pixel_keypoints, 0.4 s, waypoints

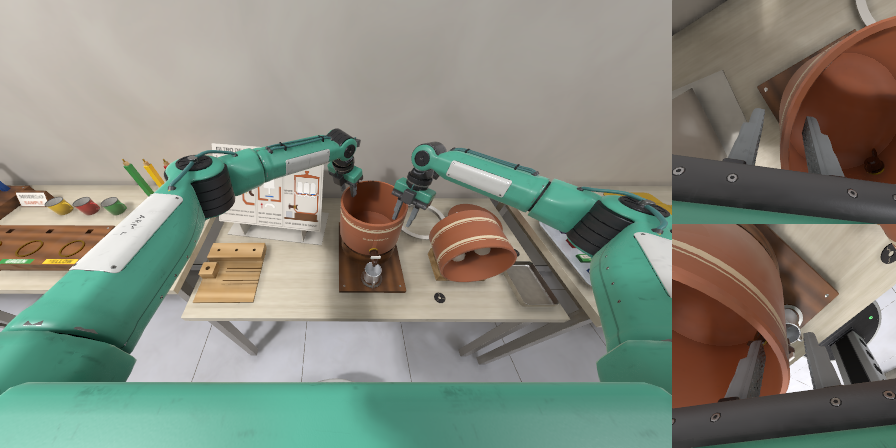R 213 -16 720, -17 79 59, 76 48 -43, 38. L 45 -122 814, 16 49 86, 77 49 -42, 38. Base. Head 0 48. Camera 768, 0 -66 -75

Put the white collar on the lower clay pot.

R585418444562465455580476466 L492397402505442418491430418 B500500500
